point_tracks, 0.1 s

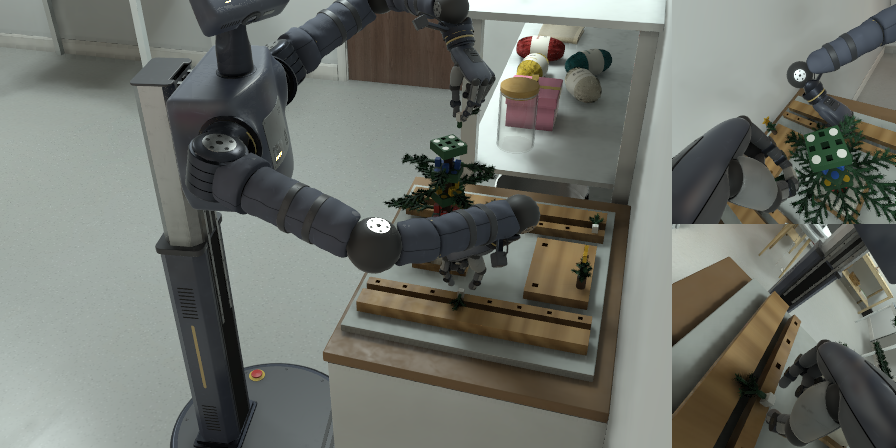R 258 120 1621, 10 74 67, -94 -15 31, 16, tips 15 25 124, 15 69 125, 6 43 74, -10 40 66, -21 39 59. L 262 -232 1660, -15 89 42, -60 -43 68, 2, tips 15 -35 124, 16 -58 126, 7 -45 62, -10 -43 56, -22 -42 50. Base. Camera 1100, -5 -83 -56
0: (461.2, 239.0, 1.541)
1: (469.4, 283.0, 1.615)
2: (452.3, 280.0, 1.626)
3: (0.015, 0.025, 0.124)
4: (0.015, 0.069, 0.125)
5: (0.006, 0.043, 0.074)
6: (-0.010, 0.040, 0.066)
7: (-0.021, 0.039, 0.059)
10: (473.2, 56.1, 1.609)
11: (456.6, 110.6, 1.667)
12: (463.9, 114.0, 1.653)
13: (0.015, -0.035, 0.124)
14: (0.016, -0.058, 0.126)
15: (0.007, -0.045, 0.062)
16: (-0.010, -0.043, 0.056)
17: (-0.022, -0.042, 0.050)
base: (0.000, 0.000, 0.000)

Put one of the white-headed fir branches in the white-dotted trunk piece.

0: (461.0, 239.0, 1.540)
1: (469.3, 283.0, 1.615)
2: (452.1, 280.0, 1.626)
6: (-0.010, 0.041, 0.065)
10: (472.7, 58.6, 1.567)
11: (455.2, 113.7, 1.628)
12: (461.2, 117.3, 1.613)
13: (0.016, -0.046, 0.121)
14: (0.017, -0.046, 0.122)
17: (-0.021, -0.041, 0.051)
